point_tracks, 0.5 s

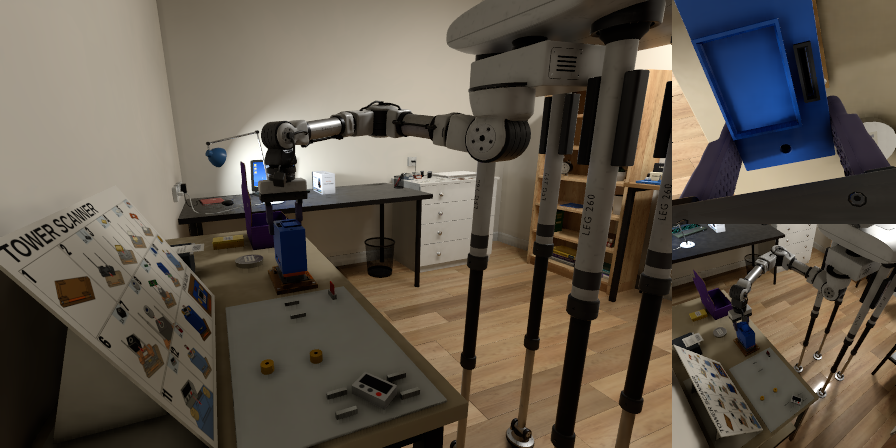R -127 10 856, 3 97 25, -95 11 -30, 58. Base. Camera 1160, -3 -97 -24
0: (281.1, 179.2, 0.826)
1: (299.6, 225.5, 0.868)
2: (268.7, 228.9, 0.845)
base: (0.000, 0.000, 0.000)

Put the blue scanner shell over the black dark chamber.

0: (281.7, 186.8, 0.831)
1: (298.1, 232.7, 0.871)
2: (271.4, 235.8, 0.851)
